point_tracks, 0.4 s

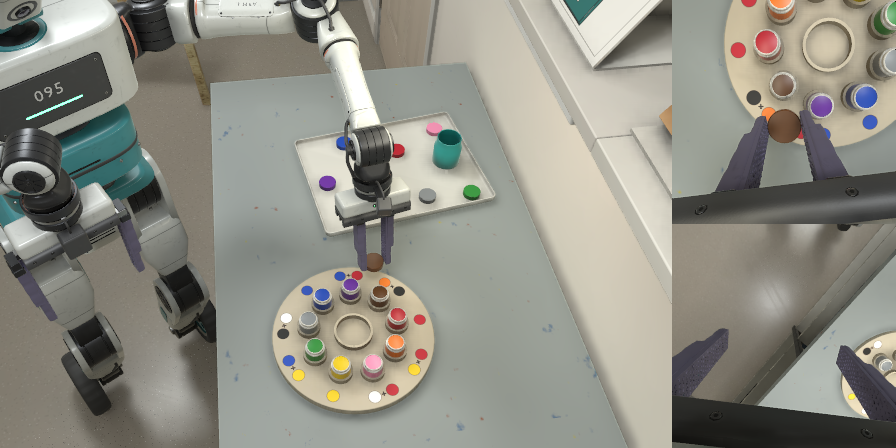R -356 90 967, -1 63 78, 79 -48 39, 128. L 74 68 1262, 6 76 64, -94 26 -22, 38. Camera 1123, 1 -63 -78
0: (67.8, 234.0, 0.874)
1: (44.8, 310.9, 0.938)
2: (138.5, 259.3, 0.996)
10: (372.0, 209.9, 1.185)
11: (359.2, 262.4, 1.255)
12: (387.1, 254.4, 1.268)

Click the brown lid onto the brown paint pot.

0: (67.7, 234.0, 0.874)
1: (44.8, 310.9, 0.938)
2: (138.5, 259.3, 0.996)
10: (378.5, 232.6, 1.163)
11: (367.0, 284.5, 1.234)
12: (392.4, 276.9, 1.246)
